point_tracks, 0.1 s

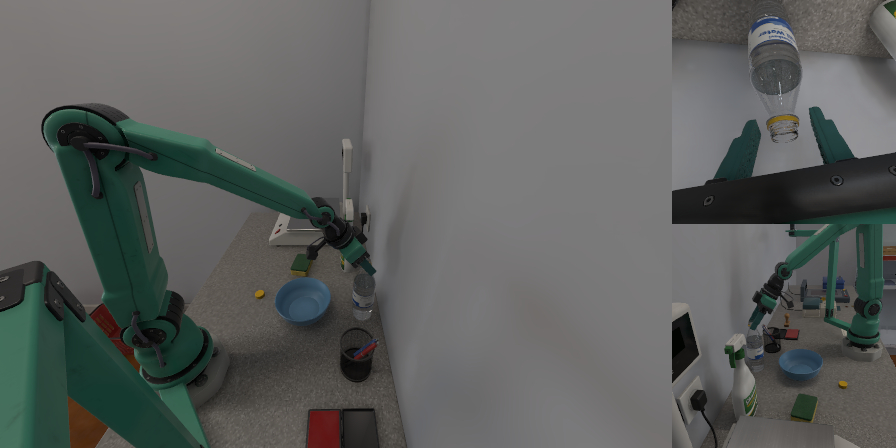R 79 107 612, 52 60 61, -39 -47 79, 52. Camera 610, 0 -86 -51
0: (342.0, 237.7, 0.539)
1: (371.1, 271.0, 0.584)
2: (358.1, 254.7, 0.641)

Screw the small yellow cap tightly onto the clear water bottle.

0: (343.5, 239.3, 0.542)
1: (372.3, 272.1, 0.587)
2: (359.2, 255.8, 0.644)
